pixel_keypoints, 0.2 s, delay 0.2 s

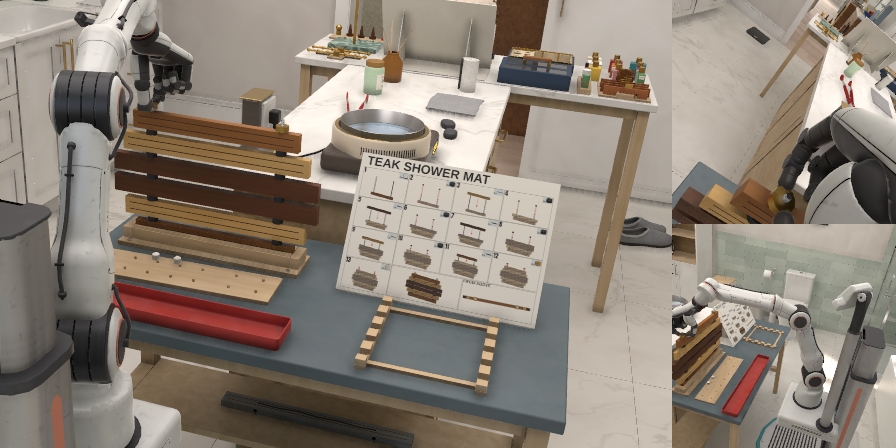R -394 -246 1806, -7 91 41, 28 -38 88, 8, tips 20 45 155, 30 86 156, 9 63 99, -14 59 88, -30 58 80. Base. Camera 856, 7 -91 -41

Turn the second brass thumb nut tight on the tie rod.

R318248500315332498322326502t506496500i495505500m500500500r500500500l500500500 B500500500
